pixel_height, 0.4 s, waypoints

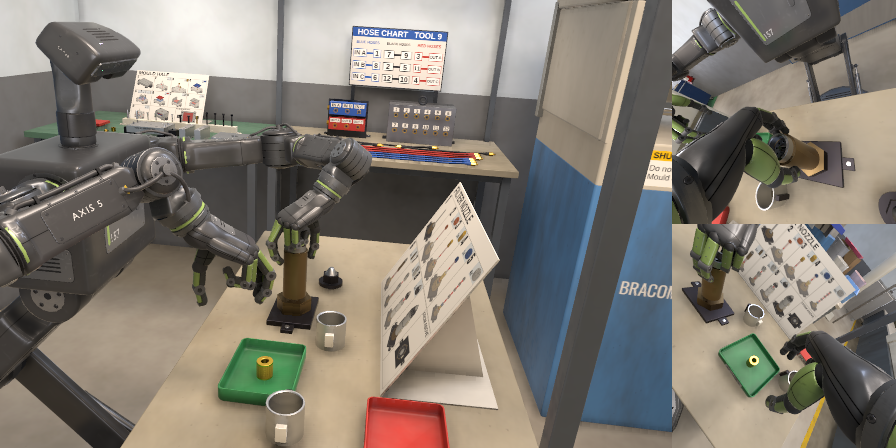R -137 395 729, 0 100 0, 96 0 29, 69, tips 15 5 124, 24 88 125, 7 89 125, -10 40 66, -21 39 60. L -57 438 991, 0 100 0, 90 0 43, 53, tips 15 -12 124, 24 -81 126, 7 -81 125, -10 -40 66, -21 -39 60. Base. Camera 572, 2 35 94, 100 -6 0

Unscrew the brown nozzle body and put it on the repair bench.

R230294177500500500499t500500500i500500500m500500500r500500500l500500499 L294254134500499500490t501492500i500506500m500504500r500499499l500500500 B500500500
